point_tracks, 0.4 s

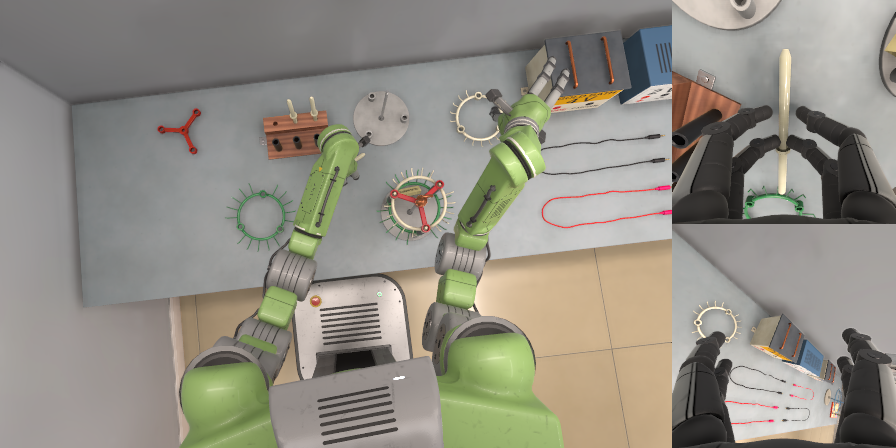R 395 -268 975, 35 -64 69, 51 -48 -71, 126, tips 18 -74 147, 18 74 147, -18 74 147, -18 -74 147. L 13 -153 1312, 3 9 100, 55 83 -9, 25, tips 18 20 147, 18 -21 147, -18 -11 143, -18 10 143. Base. Camera 1345, -2 -11 -99
0: (522.0, 121.3, 0.892)
1: (499.8, 115.5, 1.027)
2: (556.9, 67.5, 0.923)
3: (0.018, -0.074, 0.147)
4: (0.018, 0.074, 0.147)
5: (-0.018, 0.074, 0.147)
6: (-0.018, -0.074, 0.147)
10: (338.5, 158.1, 1.193)
11: (344.1, 174.6, 1.310)
12: (335.1, 161.3, 1.314)
13: (0.018, 0.020, 0.147)
14: (0.018, -0.021, 0.147)
15: (-0.018, -0.011, 0.143)
16: (-0.018, 0.010, 0.143)
base: (0.000, 0.000, 0.000)

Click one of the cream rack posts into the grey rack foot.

0: (521.9, 121.4, 0.892)
1: (499.8, 115.6, 1.026)
2: (556.8, 67.5, 0.922)
10: (332.4, 158.8, 1.162)
11: (347.2, 168.0, 1.278)
12: (337.5, 154.6, 1.281)
15: (-0.018, 0.005, 0.135)
16: (-0.018, -0.006, 0.135)
